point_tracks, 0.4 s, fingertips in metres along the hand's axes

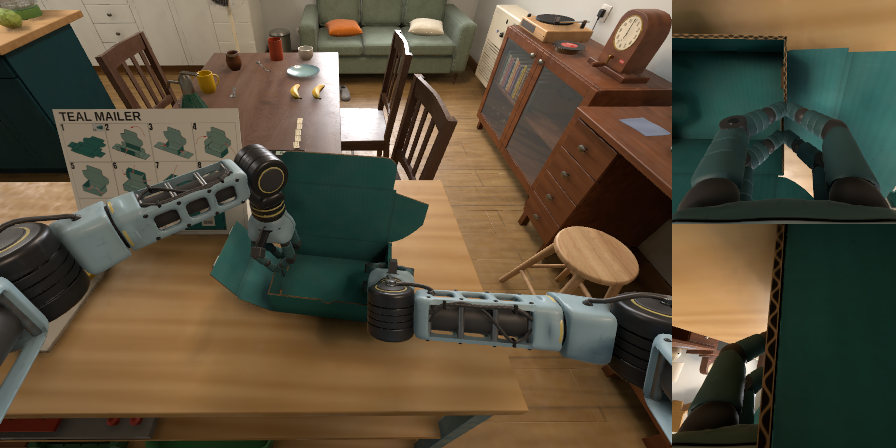R 116 110 654, 18 -6 98, -98 -9 17, 7, tips 19 -4 129, 19 19 129, -19 17 129, -19 -4 129. L -120 75 640, 0 73 69, -99 -8 9, 0, tips 17 6 130, 19 -3 129, -19 -5 129, -19 4 130. Base. Head 0 47. Camera 594, 0 -69 -73
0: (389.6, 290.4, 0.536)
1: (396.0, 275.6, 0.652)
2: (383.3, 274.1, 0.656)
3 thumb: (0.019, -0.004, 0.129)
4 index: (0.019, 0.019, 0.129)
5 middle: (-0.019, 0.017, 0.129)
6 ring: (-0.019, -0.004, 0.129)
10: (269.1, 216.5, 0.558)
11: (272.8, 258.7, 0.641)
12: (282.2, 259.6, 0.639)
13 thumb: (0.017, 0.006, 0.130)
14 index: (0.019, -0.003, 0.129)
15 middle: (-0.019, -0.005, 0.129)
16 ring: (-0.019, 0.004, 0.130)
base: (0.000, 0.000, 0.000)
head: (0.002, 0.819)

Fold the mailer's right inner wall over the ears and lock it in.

0: (386.5, 295.8, 0.549)
1: (393.9, 277.8, 0.663)
2: (382.9, 276.4, 0.668)
3 thumb: (0.019, -0.001, 0.128)
4 index: (0.019, 0.020, 0.129)
5 middle: (-0.019, 0.012, 0.128)
6 ring: (-0.019, 0.003, 0.126)
10: (268.8, 217.2, 0.562)
11: (272.3, 259.5, 0.645)
12: (281.7, 260.4, 0.643)
13 thumb: (0.019, 0.001, 0.128)
14 index: (0.019, 0.002, 0.127)
15 middle: (-0.019, 0.001, 0.127)
16 ring: (-0.019, -0.004, 0.127)
